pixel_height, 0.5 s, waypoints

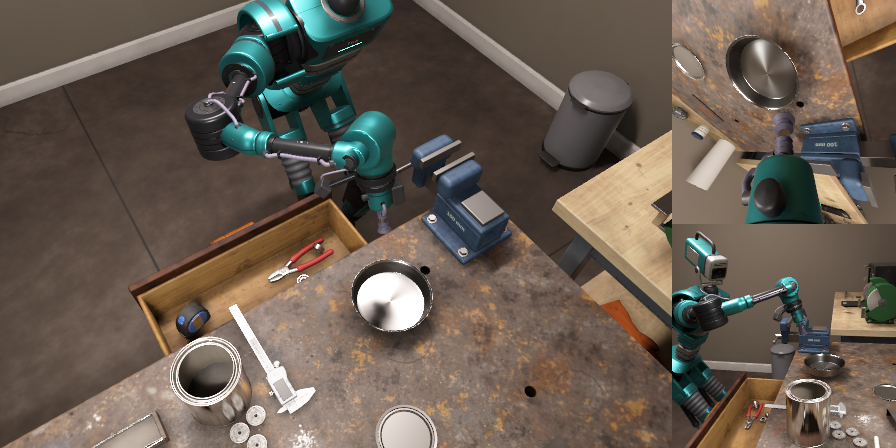R 87 761 533, 18 93 -31, -23 35 91, 40. Camera 896, 0 81 58, 100 0 0

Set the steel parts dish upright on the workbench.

done
